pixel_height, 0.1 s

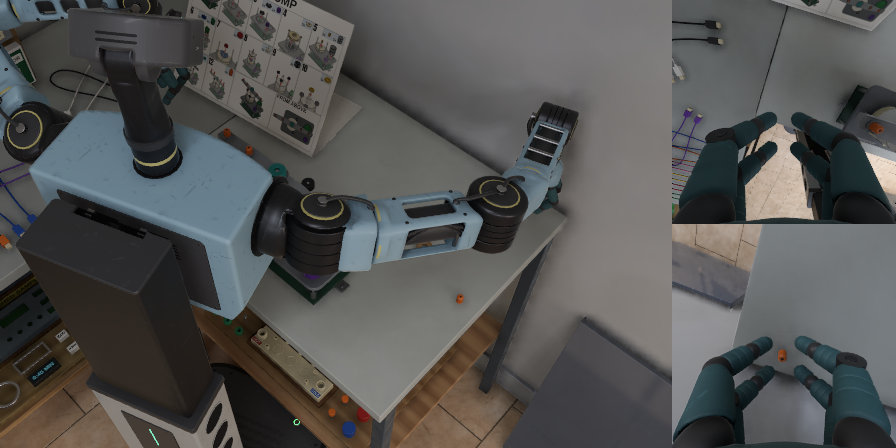R 393 1175 924, 0 100 1, -93 0 36, 22, tips 18 -19 131, 19 19 131, -19 19 131, -19 -19 131. L -330 970 1029, 0 100 0, 92 0 -40, 14, tips 19 15 131, 19 -15 131, -19 -15 131, -19 15 131. Base. Camera 1230, 0 81 59, 100 0 0

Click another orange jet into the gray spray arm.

R528201044500500500501i500500500m500500500r500500500 L163089260t500500500i500501500m500500500r500500500 B500500500
